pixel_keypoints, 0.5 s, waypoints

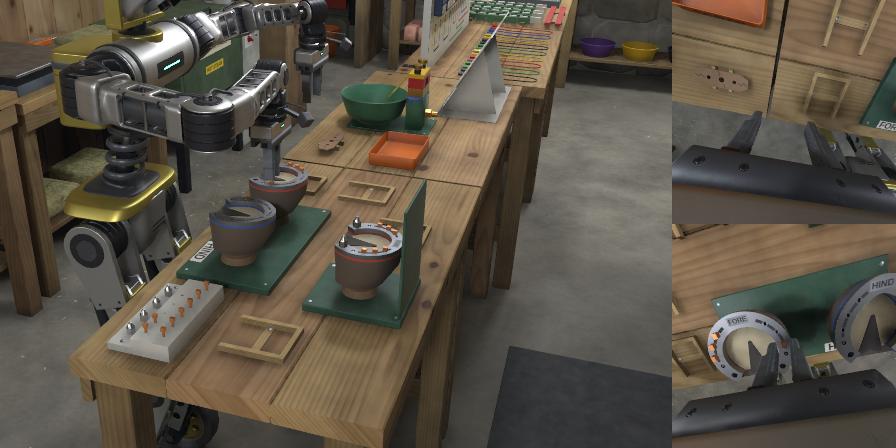R -135 -109 1646, -2 90 44, -31 42 -85, 17. L -61 -331 1991, -2 89 45, -34 42 -85, 60. Base. Camera 1653, 2 -90 -44

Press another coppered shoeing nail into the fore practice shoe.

R400360419405442422397452420 L476236500
